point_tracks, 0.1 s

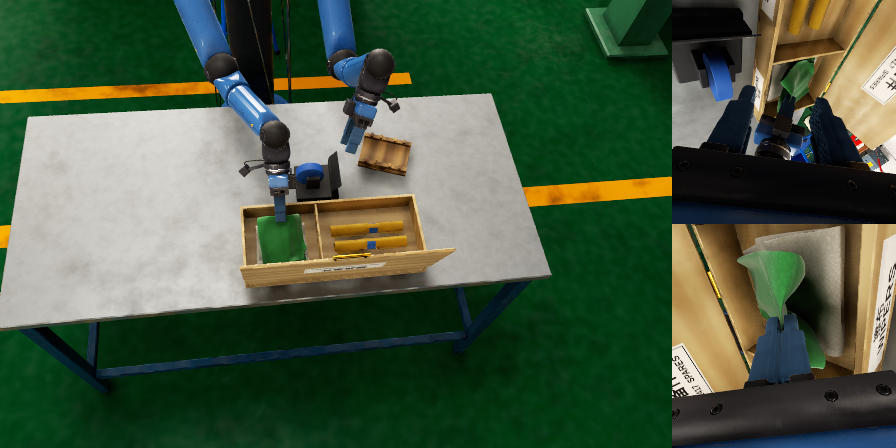R -150 -20 1552, 4 95 32, -14 -31 94, 4. L 35 -213 1527, -34 86 39, 19 47 -86, 53. Base. Camera 2312, 8 -48 -88
0: (276.7, 172.7, 1.513)
1: (279.9, 217.0, 1.540)
2: (279.5, 214.4, 1.563)
10: (364.0, 101.4, 1.480)
11: (350.7, 148.3, 1.496)
12: (345.2, 138.8, 1.559)
base: (0.000, 0.000, 0.000)

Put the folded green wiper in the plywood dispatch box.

0: (276.4, 172.1, 1.516)
1: (279.6, 216.0, 1.546)
2: (279.2, 213.8, 1.565)
10: (364.0, 101.4, 1.480)
11: (350.8, 148.3, 1.496)
12: (345.2, 138.9, 1.559)
